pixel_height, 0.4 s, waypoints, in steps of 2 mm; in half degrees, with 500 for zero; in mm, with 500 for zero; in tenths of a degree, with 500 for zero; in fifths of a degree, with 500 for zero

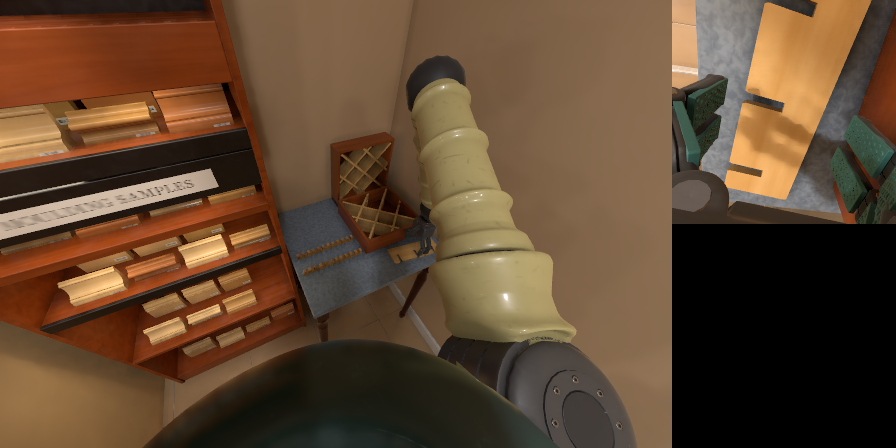R 371 813 646, 0 100 0, -29 0 96, 96. Base. Head -25 46. Camera 1688, 0 72 69, 100 0 0

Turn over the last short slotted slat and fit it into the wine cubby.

R413249416500500500500
